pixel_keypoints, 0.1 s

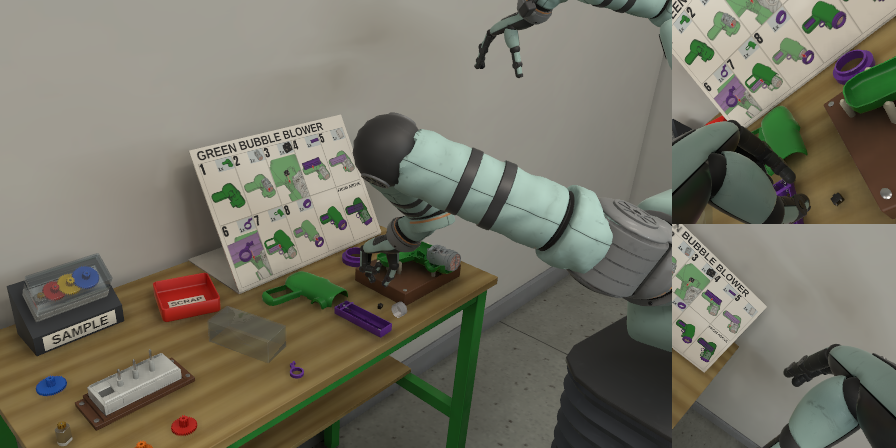R 318 -305 1239, -2 90 43, -59 -35 72, 81, tips 13 -10 103, 18 89 104, 3 90 105. L 80 106 1202, 0 88 47, 86 23 -45, 6, tips 13 -26 104, 14 -52 104, 5 -36 62. Base. Camera 674, 2 -90 -43

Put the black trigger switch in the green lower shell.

R669170500t500500500 L543504504548590503534584505t499504501i499496501m500500501 B500500500
